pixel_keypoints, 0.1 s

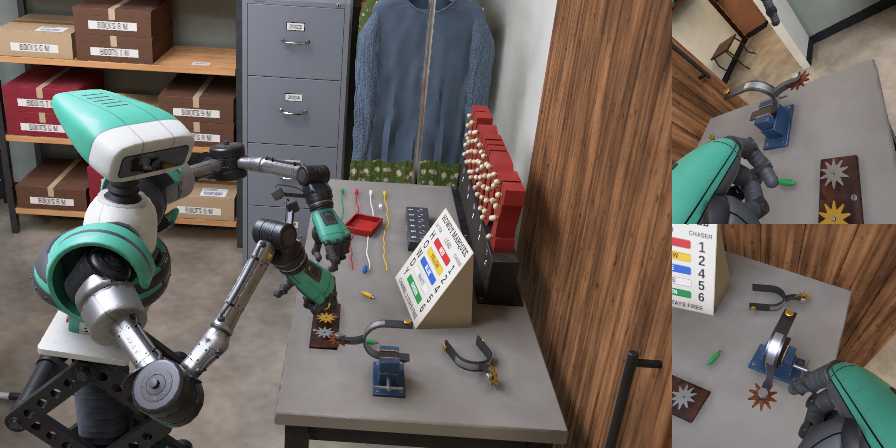R -58 154 1579, -25 61 75, 96 28 10, 72, tips 15 -12 123, 15 106 124, 6 44 74, -10 40 66, -21 39 60. L -26 103 1865, -4 92 40, -46 -37 81, 30, tips 16 -16 107, 16 -78 107, 6 -44 75, -10 -40 66, -22 -39 60. Base. Camera 1033, 5 -90 -42

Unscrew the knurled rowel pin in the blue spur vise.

R487550519453596517492614514t500500500i500500500m500500500r500500500l500500500 L490494500482556502494571498t500501500i499500500m500501499r500500499l500500500 B500500500
